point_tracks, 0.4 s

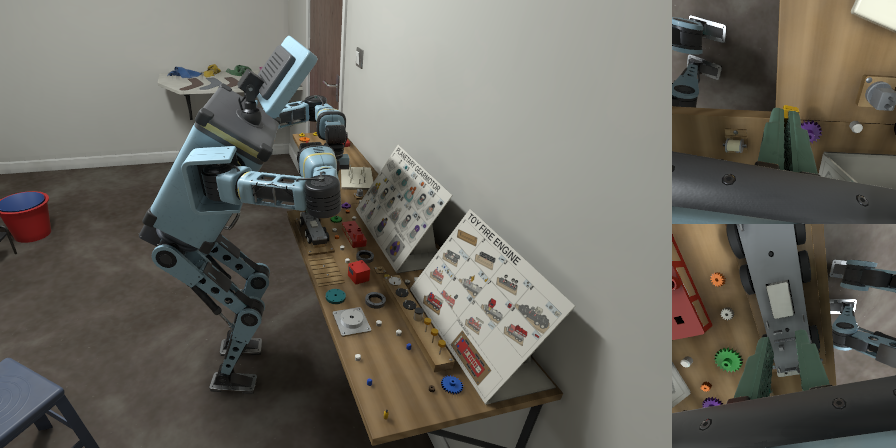R -83 -55 1596, -1 86 51, -96 14 -26, 23. L -9 -159 1809, -3 86 51, 99 -2 11, 3. Base. Camera 871, 4 -86 -51
0: (310.8, 176.3, 1.536)
1: (317.4, 206.6, 1.602)
2: (305.5, 208.2, 1.591)
10: (333.7, 155.2, 1.747)
11: (335.6, 183.2, 1.810)
12: (329.8, 183.2, 1.808)
base: (0.000, 0.000, 0.000)

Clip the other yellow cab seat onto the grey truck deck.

0: (326.8, 189.7, 1.456)
1: (338.3, 219.7, 1.530)
2: (314.5, 223.8, 1.504)
10: (326.0, 158.6, 1.678)
11: (327.1, 187.0, 1.745)
12: (323.0, 188.3, 1.734)
